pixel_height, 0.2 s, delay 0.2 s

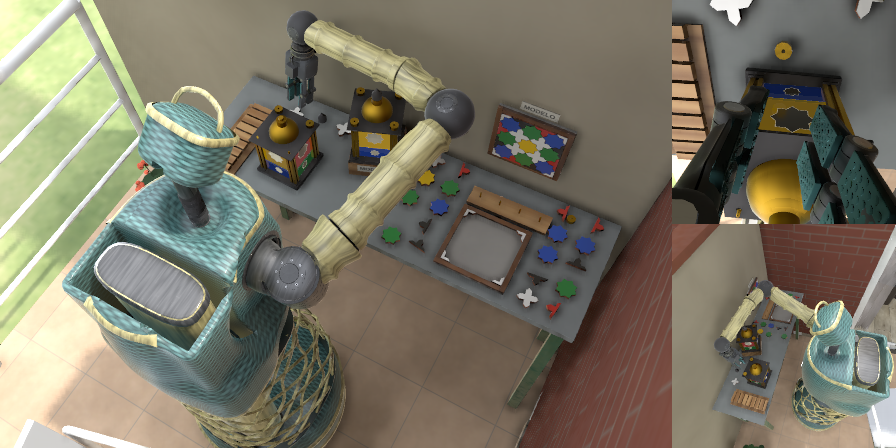R -198 1475 1273, -14 98 -17, 72 -2 -69, 34. Base. Camera 1678, -5 87 49, 100 6 0

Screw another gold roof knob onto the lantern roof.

R299099173501485502500 B500500500
